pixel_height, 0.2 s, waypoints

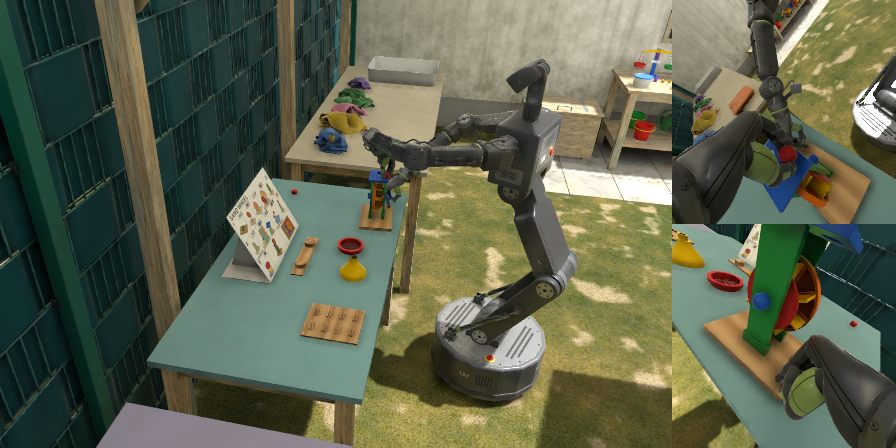R 267 1254 2238, -4 95 -31, -97 -11 -21, 0, tips 21 44 80, 17 46 124, 6 44 75, -10 40 66, -22 38 60. L 236 1056 2158, 0 100 0, -59 0 -81, 19, tips 15 -28 124, 24 -62 126, 7 -63 125, -10 -43 56, -22 -42 51. Base. Camera 1282, 1 52 86, 100 -2 0

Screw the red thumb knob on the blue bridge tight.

R388207014501500499500t500501500i494529504m500500500r500500500l500500500 L385173225500527500486t501495499i500504499m500502499r500500500l501501501 B500500500
